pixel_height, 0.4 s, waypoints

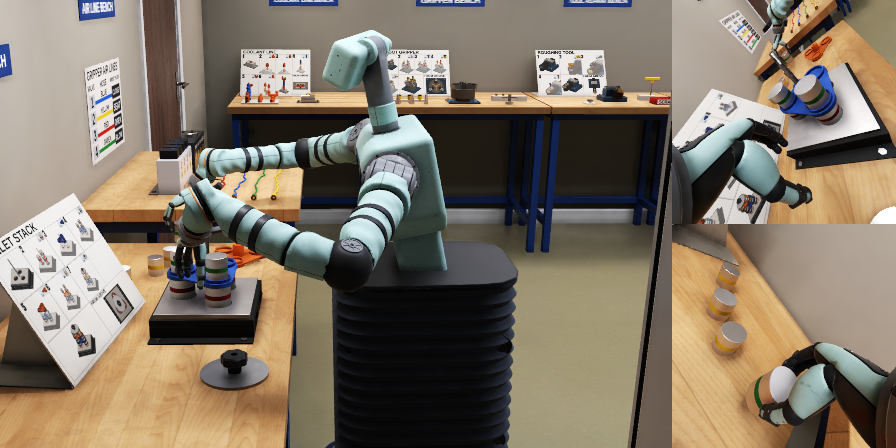R -425 630 2095, 0 100 0, -97 0 -23, 41, tips 13 11 104, 18 65 105, 3 64 105. L -282 545 1463, 0 100 0, 56 0 -83, 58, tips 12 -4 105, 18 -74 105, 3 -74 105. Base. Camera 707, 0 28 96, 100 0 0

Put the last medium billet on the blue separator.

R195220128500509500485t501518497i499488498m500493498 L192277162500500500501t500500500i500500500m500500500 B500500500
